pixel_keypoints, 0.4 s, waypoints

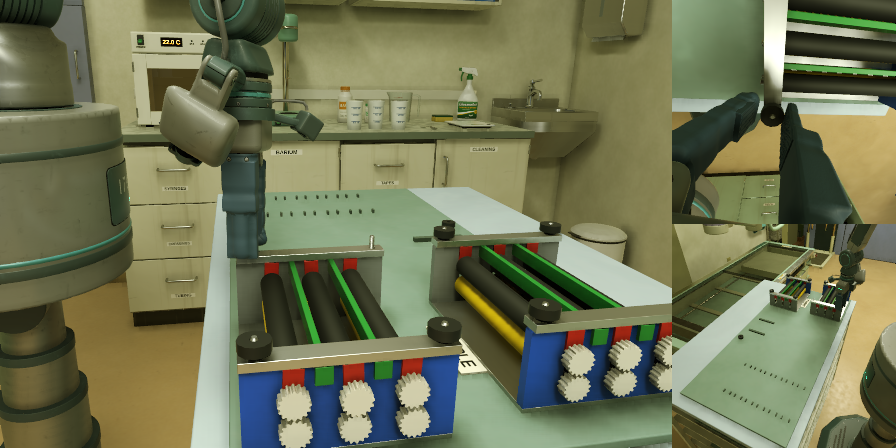R -100 24 569, -1 98 18, -3 18 -98, 30. Base. Camera 296, 1 -96 -28

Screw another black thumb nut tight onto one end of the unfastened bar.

R405357497407519495419532502 B500500500
